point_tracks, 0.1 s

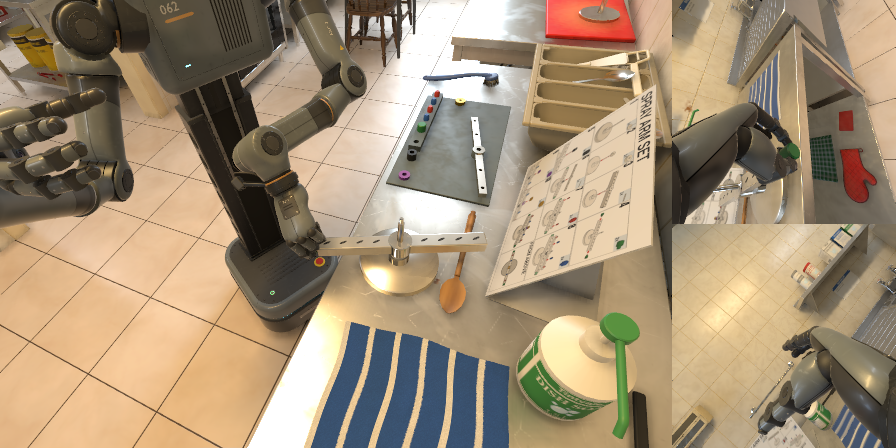R -254 -106 354, 93 -37 5, 28 58 -76, 96, tips 17 -13 122, 29 106 123, 6 107 125, -18 107 121. L -47 45 746, 43 50 75, -17 -77 61, 9, tips 18 -28 124, 25 -61 125, 6 -45 64, -14 -43 56. Base. Camera 1529, -9 -64 -76
0: (-41.2, 159.9, 0.348)
1: (91.9, 97.2, 0.398)
2: (59.6, 139.5, 0.310)
3: (0.017, -0.013, 0.122)
4: (0.029, 0.106, 0.123)
5: (0.006, 0.107, 0.125)
6: (-0.018, 0.107, 0.121)
10: (281.0, 214.9, 0.655)
11: (311.6, 239.0, 0.754)
12: (313.4, 250.1, 0.737)
13: (0.018, -0.028, 0.124)
14: (0.025, -0.061, 0.125)
15: (0.006, -0.045, 0.064)
16: (-0.014, -0.043, 0.056)
base: (0.000, 0.000, 0.000)

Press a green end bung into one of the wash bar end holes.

0: (-38.8, 159.3, 0.348)
1: (94.1, 96.8, 0.398)
2: (62.7, 139.1, 0.310)
10: (285.5, 214.9, 0.655)
11: (316.0, 239.9, 0.752)
12: (317.5, 247.7, 0.740)
13: (0.024, -0.065, 0.107)
14: (0.022, -0.026, 0.105)
